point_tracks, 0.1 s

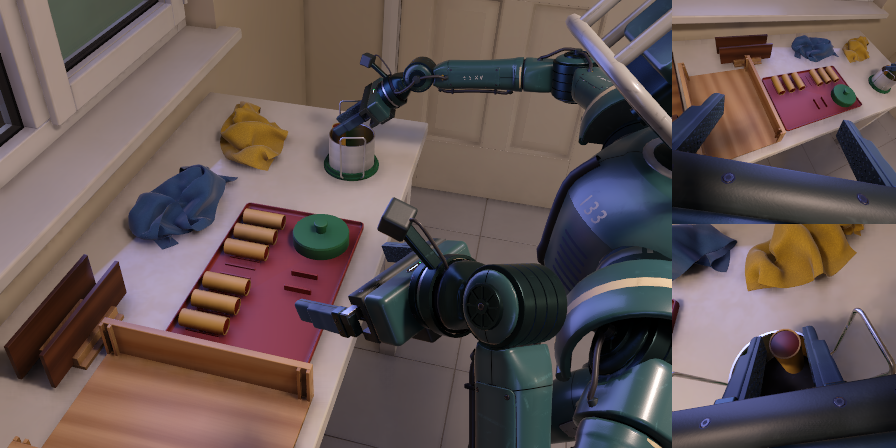R 13 -218 1506, -77 41 49, 15 -63 76, 37. L 17 57 699, -57 -2 82, 74 -45 50, 110. Base. Camera 1669, 0 -78 -62
0: (384.8, 95.4, 1.447)
1: (338.9, 130.0, 1.485)
2: (342.6, 116.5, 1.528)
10: (433.5, 291.5, 0.601)
11: (396.4, 249.3, 0.732)
12: (303.0, 312.4, 0.667)
base: (0.000, 0.000, 0.000)

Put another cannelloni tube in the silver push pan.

0: (385.7, 88.0, 1.437)
1: (339.4, 123.1, 1.474)
2: (343.1, 109.6, 1.517)
10: (433.5, 291.5, 0.601)
11: (396.3, 249.3, 0.732)
12: (303.0, 312.4, 0.667)
